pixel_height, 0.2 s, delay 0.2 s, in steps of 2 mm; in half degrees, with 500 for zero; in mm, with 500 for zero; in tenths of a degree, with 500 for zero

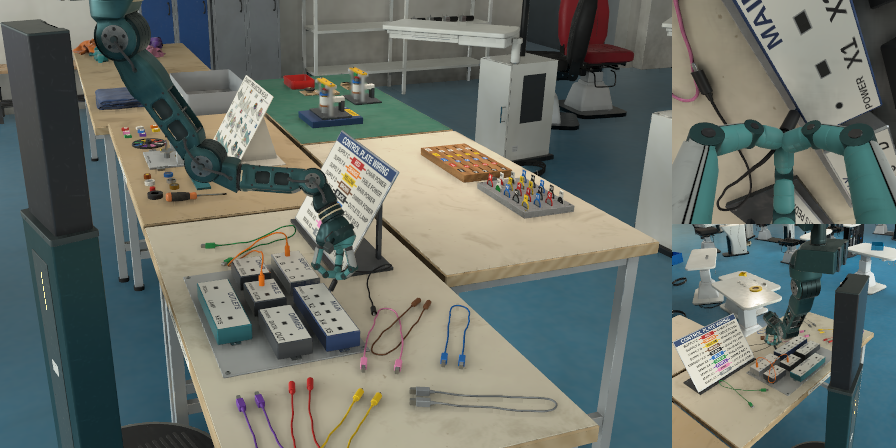R 1 856 1768, 0 100 0, -76 0 65, 0, tips 0 -9 138, 6 3 135, -8 5 138. Base. Camera 1744, 0 37 93, 100 0 0

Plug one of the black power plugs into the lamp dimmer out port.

R326276447500500500499t500506496i497498498m508496494 B500500500
